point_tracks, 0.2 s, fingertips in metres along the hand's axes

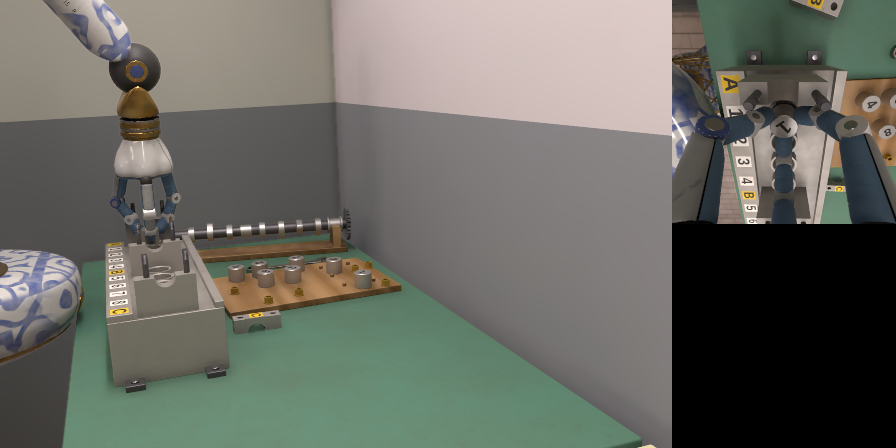R -300 7 1108, 0 94 33, 98 7 -19, 23, tips 0 -19 146, 17 9 146, -17 10 146. Base. Camera 353, -4 -97 -22
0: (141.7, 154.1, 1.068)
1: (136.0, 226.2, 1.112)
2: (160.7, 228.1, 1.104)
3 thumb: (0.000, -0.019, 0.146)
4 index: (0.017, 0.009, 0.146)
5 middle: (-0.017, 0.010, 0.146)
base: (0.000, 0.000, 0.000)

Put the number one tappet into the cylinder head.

0: (141.8, 154.4, 1.068)
1: (136.5, 226.4, 1.112)
2: (160.3, 228.3, 1.104)
3 thumb: (0.000, -0.020, 0.146)
4 index: (0.017, 0.010, 0.146)
5 middle: (-0.018, 0.010, 0.146)
